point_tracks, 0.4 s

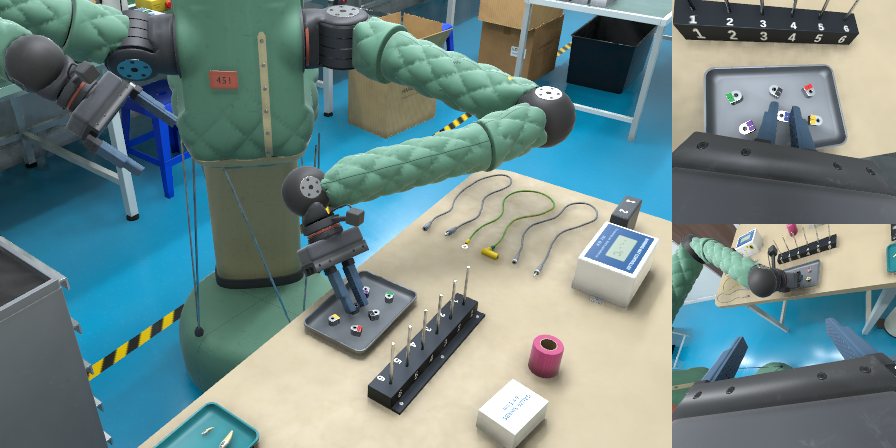R -299 -133 1071, 79 55 29, -29 74 -60, 110. L 32 135 1124, 40 92 -4, -80 32 -50, 17. Camera 751, 0 -84 -55
0: (86.2, 97.6, 1.036)
1: (169.7, 116.1, 1.110)
2: (132.9, 169.4, 1.031)
10: (326.1, 237.4, 1.129)
11: (345.3, 305.9, 1.114)
12: (362.4, 297.5, 1.133)

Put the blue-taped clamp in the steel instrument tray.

0: (86.1, 97.5, 1.036)
1: (169.7, 116.0, 1.110)
2: (132.9, 169.2, 1.032)
10: (325.7, 238.0, 1.130)
11: (342.5, 307.6, 1.113)
12: (364.2, 297.0, 1.136)
